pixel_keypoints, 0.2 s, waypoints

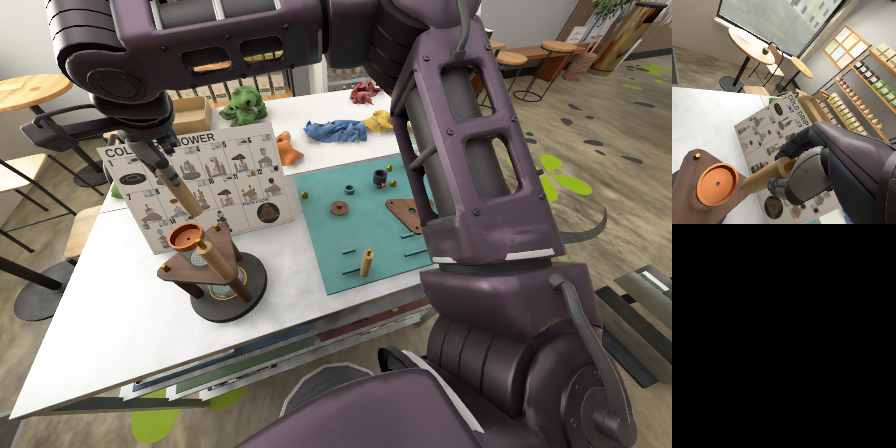R -268 -77 358, 1 62 79, -76 -50 40, 18, tips 12 24 104, 19 55 105, 5 55 105, -9 35 47, -18 35 43. Base. Head -28 52. Camera 1396, 0 -62 -78

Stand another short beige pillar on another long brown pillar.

R215325410298452444290443425t501513496i499494498m500492497r500500500l500500500 B500500500
